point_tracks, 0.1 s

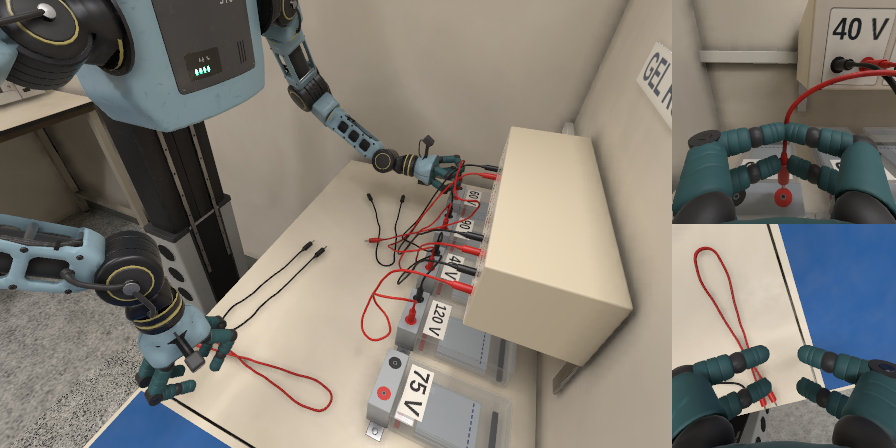R -205 229 506, 14 81 56, -69 49 -53, 23, tips 19 -20 109, 19 20 109, -19 20 109, -19 -20 109. L 340 -123 861, 90 26 -36, -44 57 -70, 0, tips 19 5 107, 19 -5 106, -19 -10 107, -19 10 106. Base. Camera 580, -2 -78 -63
0: (166.4, 322.6, 0.438)
1: (213.0, 363.2, 0.517)
2: (187.1, 384.0, 0.494)
3: (0.019, -0.020, 0.109)
4: (0.019, 0.020, 0.109)
5: (-0.019, 0.020, 0.109)
6: (-0.019, -0.020, 0.109)
10: (420.2, 166.6, 0.904)
11: (465.4, 177.5, 0.854)
12: (466.7, 173.9, 0.868)
13: (0.019, 0.005, 0.107)
14: (0.019, -0.005, 0.106)
15: (-0.019, -0.010, 0.107)
16: (-0.019, 0.010, 0.106)
base: (0.000, 0.000, 0.000)

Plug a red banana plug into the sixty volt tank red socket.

0: (166.6, 322.8, 0.438)
1: (213.3, 363.3, 0.517)
2: (187.3, 384.2, 0.494)
3: (0.019, -0.021, 0.109)
10: (419.6, 171.2, 0.913)
11: (464.3, 182.4, 0.863)
12: (465.6, 178.7, 0.877)
13: (0.019, -0.009, 0.094)
14: (0.019, 0.015, 0.084)
15: (-0.019, 0.011, 0.085)
16: (-0.019, -0.011, 0.085)
